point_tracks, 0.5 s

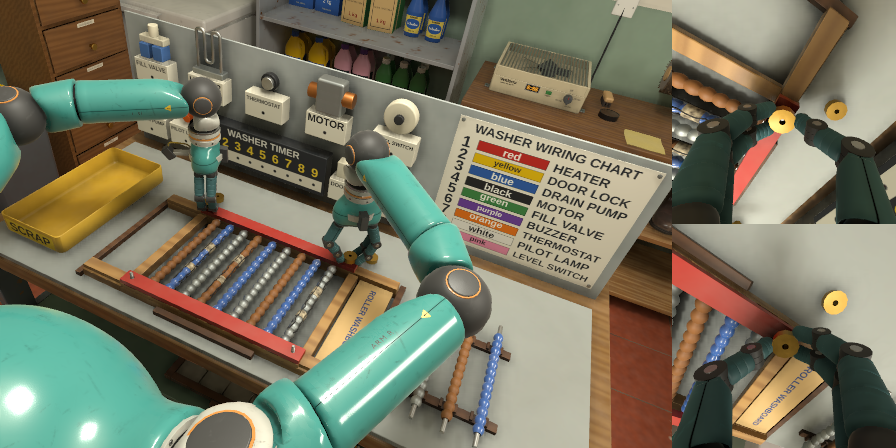R 27 61 939, -11 77 63, 97 -7 24, 17, tips 0 -18 145, 12 17 146, -12 16 147. L -268 -51 1022, -10 76 64, -4 -65 76, 17, tips 0 18 144, 12 -16 146, -12 -17 146. Base. Camera 710, 11 -76 -64
0: (357.0, 205.9, 0.863)
1: (339.5, 255.1, 0.935)
2: (357.8, 253.5, 0.944)
3: (0.000, -0.018, 0.145)
4: (0.012, 0.017, 0.146)
5: (-0.012, 0.016, 0.147)
10: (205.1, 150.6, 0.945)
11: (210.6, 193.8, 1.036)
12: (207.8, 204.5, 1.007)
13: (0.000, 0.018, 0.144)
14: (0.012, -0.016, 0.146)
15: (-0.012, -0.017, 0.146)
base: (0.000, 0.000, 0.000)

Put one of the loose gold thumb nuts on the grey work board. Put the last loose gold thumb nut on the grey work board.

0: (357.6, 206.2, 0.862)
1: (348.6, 258.5, 0.929)
2: (350.1, 250.9, 0.946)
3: (0.000, -0.007, 0.140)
4: (0.012, 0.008, 0.143)
5: (-0.012, 0.007, 0.143)
10: (204.1, 150.2, 0.944)
11: (203.5, 197.3, 1.023)
12: (213.1, 200.3, 1.018)
13: (0.000, 0.008, 0.141)
14: (0.012, -0.008, 0.143)
15: (-0.012, -0.009, 0.143)
